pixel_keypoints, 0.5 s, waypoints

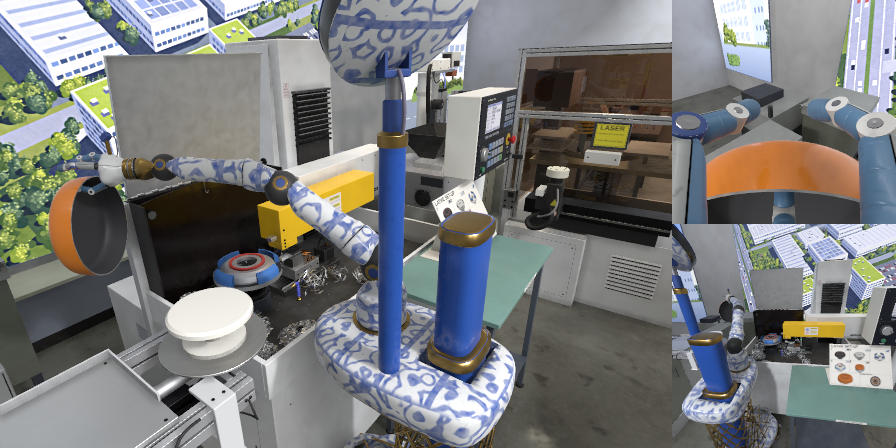R -719 -142 1102, -100 5 -3, -2 13 99, 48, tips 0 -32 146, 28 16 146, -28 17 147. Base. Camera 947, -4 -93 -38

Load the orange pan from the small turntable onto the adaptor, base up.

R282417499230416506243423493t500501500i500500500m514492495 B506499500
